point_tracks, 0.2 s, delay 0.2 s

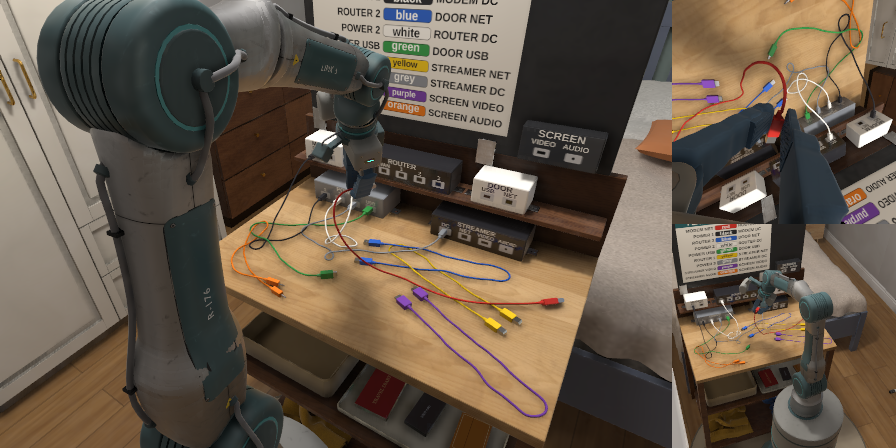R 38 -77 850, 2 57 82, -33 -77 55, 14. Base. Camera 645, -5 -83 -56
0: (355.6, 137.4, 0.751)
1: (357.9, 189.5, 0.841)
2: (351.6, 176.7, 0.859)
base: (0.000, 0.000, 0.000)

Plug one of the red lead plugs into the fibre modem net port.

0: (330.0, 122.5, 0.834)
1: (329.0, 170.2, 0.926)
2: (321.6, 161.8, 0.938)
